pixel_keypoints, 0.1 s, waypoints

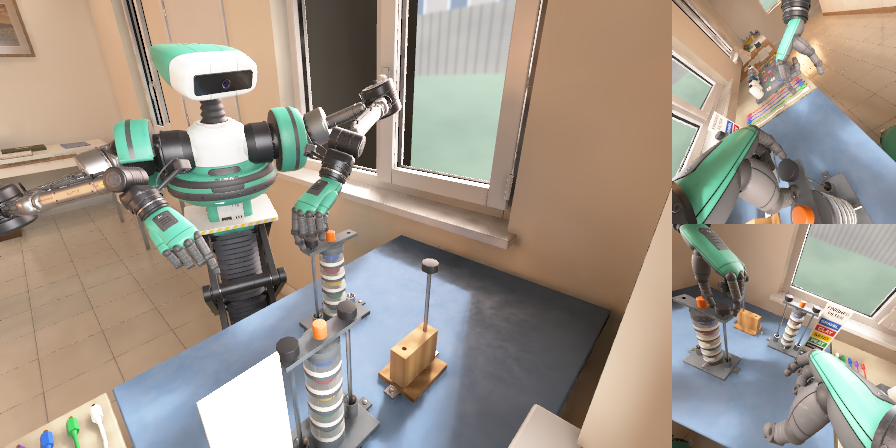R -272 80 710, 29 76 58, 67 26 -69, 49, tips 15 3 124, 15 90 125, 6 44 75, -10 40 66, -22 39 59. L -52 35 739, 4 91 41, 69 -33 65, 25, tips 15 -19 124, 15 -75 126, 7 -44 73, -10 -41 64, -21 -39 59. Base. Camera 583, -5 -91 -41

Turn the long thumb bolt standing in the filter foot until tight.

R338489500t500500500i500500500m500500500r500500498l500500500 L471443503479514512471530490t500500500i500500500m500500500r500500501l500500501 B500500500
